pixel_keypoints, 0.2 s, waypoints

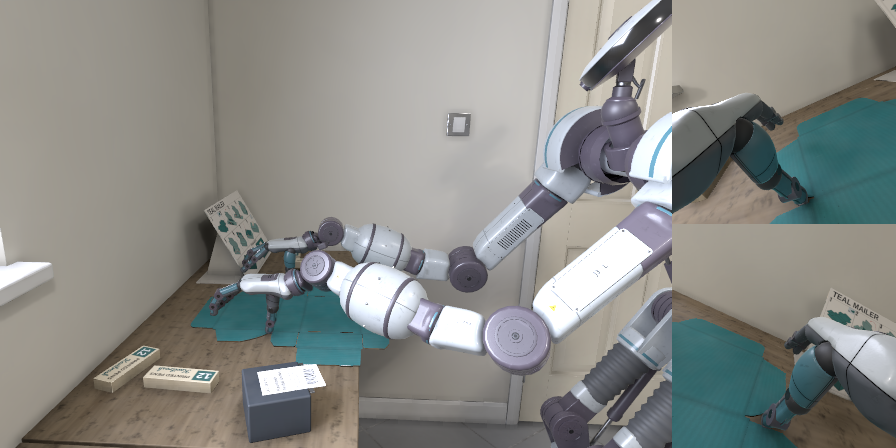R -220 167 1441, -45 88 11, -89 -46 0, 119, tips 23 -12 151, 30 130 154, 6 130 154. L -233 236 1159, -44 82 36, 90 42 13, 119, tips 25 13 151, 30 -130 154, 6 -130 154. Base. Camera 1333, 1 -97 -24

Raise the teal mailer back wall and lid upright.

R453527516456591515418561516t503503501i500500500m500500500 L435579521441650520392617521t499500500 B500500500
